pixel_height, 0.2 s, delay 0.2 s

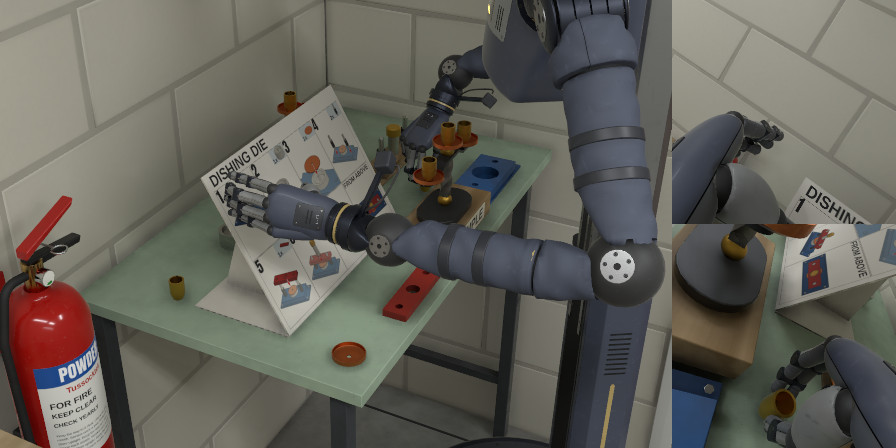R 171 957 1786, 0 100 0, -69 0 -72, 20, tips 15 30 124, 23 65 125, 6 64 125, -10 40 60, -21 40 54. L -108 686 1261, -42 18 89, 88 32 35, 96, tips 15 12 123, 21 -106 124, 4 -106 125, -13 -107 122, -28 -104 102. Base. Camera 989, -1 51 86, 100 2 0

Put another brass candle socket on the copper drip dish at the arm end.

R419156075500502500485t501510497i499494498m500493498r500500499l500501498 B500500500
